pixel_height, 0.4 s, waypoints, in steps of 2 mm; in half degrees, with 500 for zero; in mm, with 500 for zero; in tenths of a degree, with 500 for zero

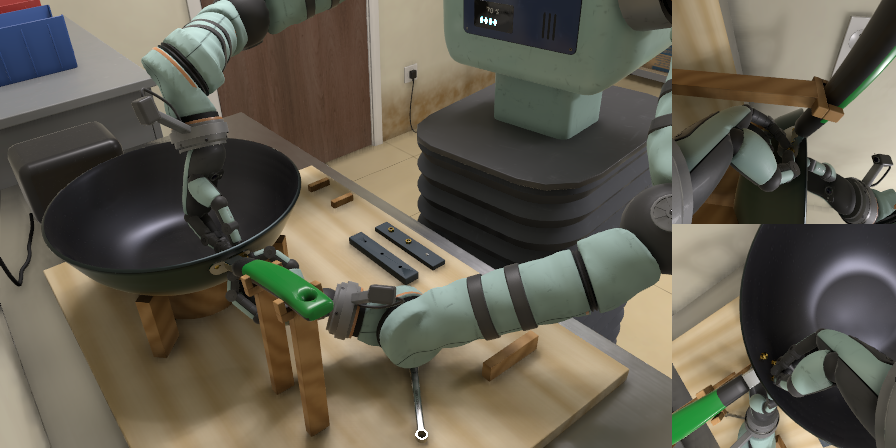R -143 381 543, 57 46 -68, -48 86 18, 0, tips 9 38 102, 18 44 104, 3 48 104. L -133 394 532, -58 -66 47, 82 -44 37, 0, tips 14 -29 91, 17 -46 92, 6 -37 54. Base. Camera 1397, -4 56 83, 100 7 0

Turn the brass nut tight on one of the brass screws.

R232244508500500500500t502500500i500500500m500500500 L241256503502500500503t501502500i503498500m500500501 B500500500
